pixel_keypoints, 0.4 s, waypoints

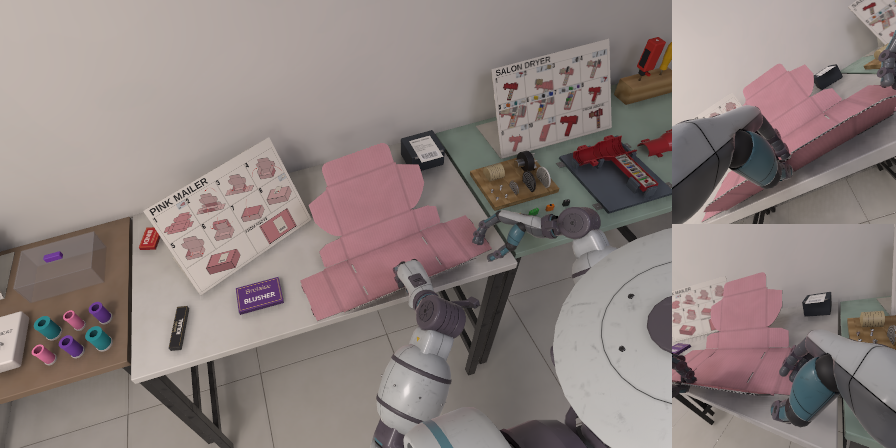R 428 66 1346, -58 69 43, -37 -69 62, 45, tips 22 26 153, 30 91 155, 6 91 154. L 198 168 1295, -5 32 95, 38 88 -28, 0, tips 22 -48 153, 29 -66 154, 6 -66 155. Base. Camera 2029, -11 -63 -77

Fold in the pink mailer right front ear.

R679489500655548498641519502t500500500i500500500m500500500 L577568504571592501568582502t504469486i499518491m501512494 B500500500
